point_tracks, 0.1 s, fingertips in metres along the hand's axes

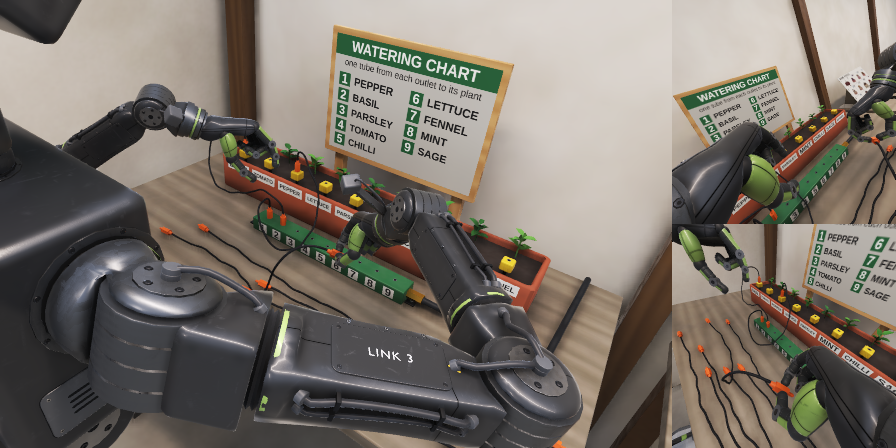R 3 62 819, -56 70 44, 6 -50 87, 2, tips 18 34 106, 19 57 109, 6 45 64, -10 43 57, -22 42 52. L -144 -109 891, 47 80 38, -82 55 -15, 22, tips 15 -21 124, 15 -73 125, 6 -43 74, -10 -40 66, -21 -39 60. Base. Camera 664, 8 -83 -56
0: (376.2, 209.7, 0.765)
1: (336.1, 260.6, 0.809)
2: (336.8, 253.8, 0.828)
3 thumb: (0.018, 0.034, 0.106)
4 index: (0.019, 0.057, 0.109)
5 middle: (0.006, 0.045, 0.064)
6 ring: (-0.010, 0.043, 0.057)
7 little: (-0.022, 0.042, 0.052)
10: (227.7, 113.2, 0.844)
11: (252.6, 173.3, 0.887)
12: (270.8, 161.8, 0.894)
13 thumb: (0.015, -0.021, 0.124)
14 index: (0.015, -0.073, 0.125)
15 middle: (0.006, -0.043, 0.074)
16 ring: (-0.010, -0.040, 0.066)
17 little: (-0.021, -0.039, 0.060)
base: (0.000, 0.000, 0.000)

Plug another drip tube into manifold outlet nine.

0: (362.5, 190.2, 0.783)
1: (318.7, 238.7, 0.819)
2: (318.4, 232.7, 0.836)
3 thumb: (0.018, 0.040, 0.103)
4 index: (0.020, 0.048, 0.104)
7 little: (-0.021, 0.041, 0.052)
10: (231.7, 116.9, 0.845)
11: (259.9, 175.8, 0.884)
12: (277.9, 163.6, 0.884)
14 index: (0.015, -0.073, 0.126)
15 middle: (0.006, -0.044, 0.074)
